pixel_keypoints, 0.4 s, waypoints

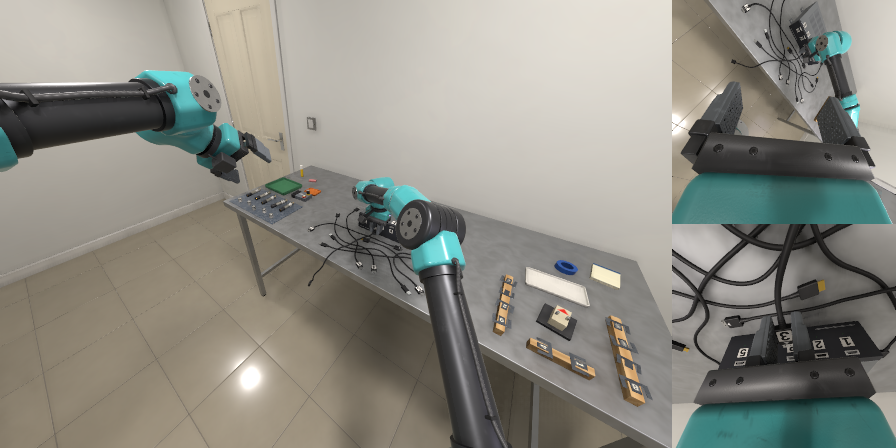R 171 22 954, 0 82 57, -80 -34 49, 20. L -211 -143 545, 43 21 88, 85 -41 -32, 94. Camera 639, 0 -82 -57

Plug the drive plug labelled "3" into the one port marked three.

R544469508542507512539504502 L366371500
